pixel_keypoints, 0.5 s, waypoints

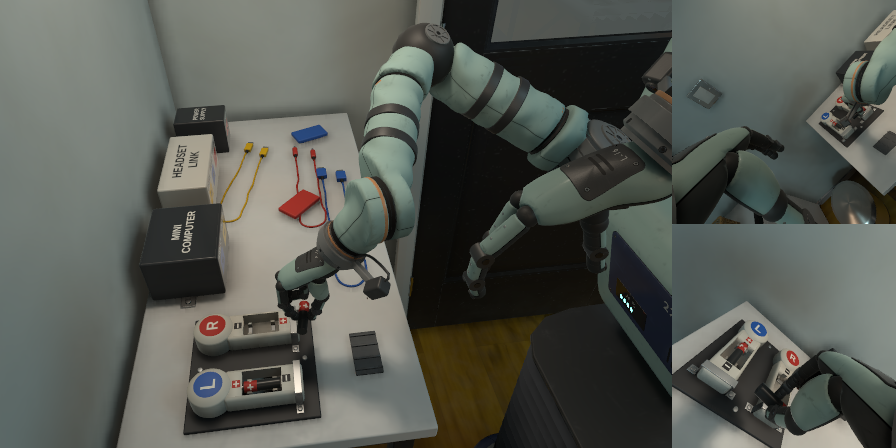R -44 123 684, 2 76 65, -100 -2 5, 3, tips 13 29 104, 14 51 105, 6 38 52. L 155 35 385, 2 75 66, 99 -11 9, 81, tips 13 10 103, 18 -89 104, 3 -90 105. Base. Camera 628, -2 -75 -66

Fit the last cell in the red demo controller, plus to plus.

R434533514448630509439620520t501510497i501490497m500500501 L745365500759555500636577500 B500500500
